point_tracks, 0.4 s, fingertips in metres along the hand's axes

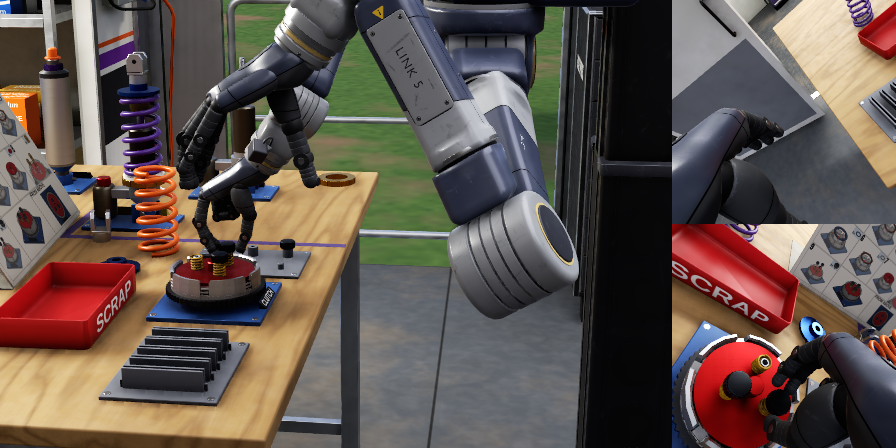R -165 29 1692, 1 95 30, -96 -8 27, 28, tips 15 25 124, 24 68 125, 6 68 125, -9 40 64, -22 39 57. L -84 -49 1121, 1 96 29, 99 3 -14, 96, tips 15 12 123, 21 -106 124, 4 -106 125, -13 -107 122, -28 -104 102. Base. Camera 603, -1 -96 -29
0: (222.7, 165.4, 1.656)
1: (240.5, 243.7, 1.685)
2: (211.0, 241.2, 1.698)
3 thumb: (0.015, 0.025, 0.124)
4 index: (0.024, 0.068, 0.125)
5 middle: (0.006, 0.068, 0.125)
6 ring: (-0.009, 0.040, 0.064)
7 little: (-0.022, 0.039, 0.057)
10: (247.0, 53.9, 1.086)
11: (308.3, 175.3, 1.113)
12: (194.8, 172.4, 1.129)
13 thumb: (0.015, 0.012, 0.123)
14 index: (0.021, -0.106, 0.124)
15 middle: (0.004, -0.106, 0.125)
16 ring: (-0.013, -0.107, 0.122)
17 little: (-0.028, -0.104, 0.102)
base: (0.000, 0.000, 0.000)

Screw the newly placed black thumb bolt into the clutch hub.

0: (222.8, 164.6, 1.657)
1: (239.2, 241.1, 1.695)
2: (213.1, 242.2, 1.691)
3 thumb: (0.015, 0.030, 0.124)
4 index: (0.023, 0.065, 0.125)
5 middle: (0.006, 0.063, 0.125)
6 ring: (-0.009, 0.040, 0.065)
7 little: (-0.022, 0.039, 0.059)
10: (247.2, 53.4, 1.087)
11: (308.3, 174.9, 1.113)
12: (194.9, 171.9, 1.130)
